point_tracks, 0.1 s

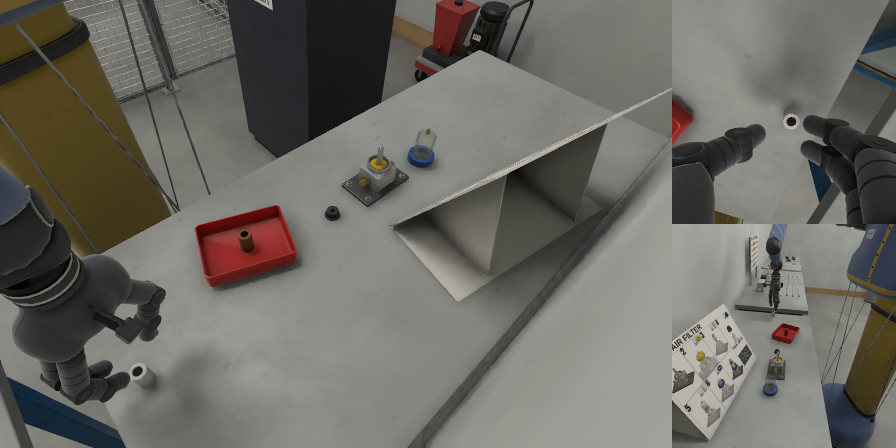R -269 163 492, -3 62 79, -47 69 -56, 39, tips 0 -32 176, 15 30 178, -15 30 178. Camera 590, 4 -62 -78
0: (80.8, 309.0, 0.397)
1: (143.7, 330.5, 0.508)
2: (108.0, 370.6, 0.475)
3: (0.000, -0.032, 0.176)
4: (0.015, 0.030, 0.178)
5: (-0.015, 0.030, 0.178)

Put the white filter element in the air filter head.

0: (78.7, 313.2, 0.397)
1: (142.1, 334.1, 0.508)
2: (106.2, 374.6, 0.475)
